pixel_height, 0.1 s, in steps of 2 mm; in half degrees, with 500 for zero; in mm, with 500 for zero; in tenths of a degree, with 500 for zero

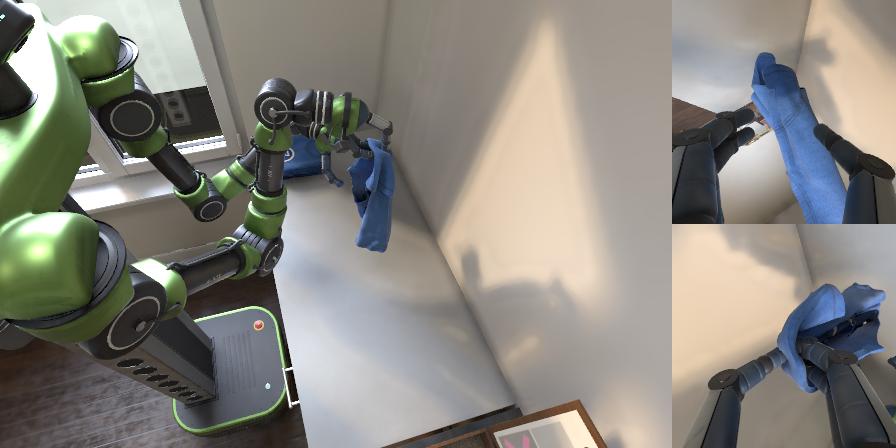R 102 553 559, 71 71 -1, -71 71 5, 0, tips 0 -5 141, 12 6 144, -12 7 145. L 45 797 702, 50 49 -71, 80 -57 17, 65, tips 0 42 145, 12 -40 146, -12 -40 147. Base. Camera 1925, 0 83 56, 100 -1 0

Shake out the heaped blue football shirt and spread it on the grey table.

R384149686500521499500t500513493i500490496m500488495 L350176563491499499498t500499500i500501500m500501500 B500500500
